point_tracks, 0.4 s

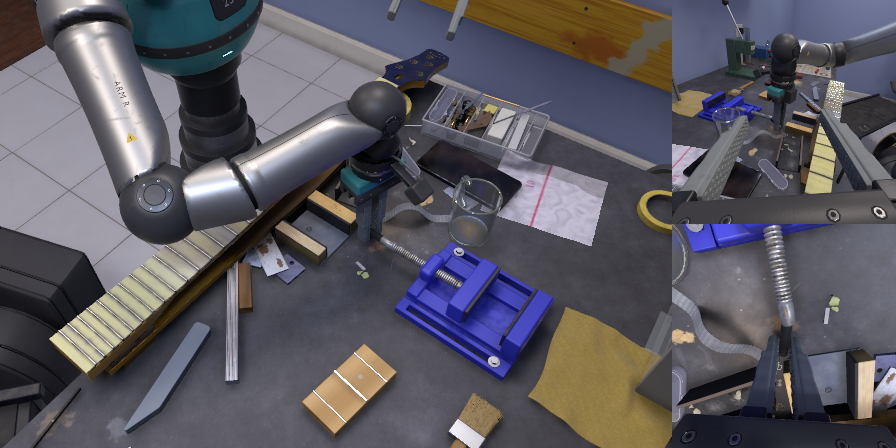R 50 9 899, 0 63 78, -81 46 -37, 11. L 128 -300 898, -32 83 -46, -94 -34 5, 80. Camera 719, 0 -63 -77
0: (372.2, 173.0, 0.806)
1: (377.0, 224.5, 0.905)
2: (360.4, 234.3, 0.893)
10: (441.0, -31.9, 0.953)
11: (389.5, 9.1, 0.900)
12: (453.7, 30.9, 0.896)

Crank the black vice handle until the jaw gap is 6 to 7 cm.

0: (365.7, 179.0, 0.800)
1: (369.9, 227.5, 0.902)
2: (355.9, 243.3, 0.884)
10: (441.1, -31.9, 0.953)
11: (389.5, 9.1, 0.900)
12: (453.7, 30.9, 0.896)
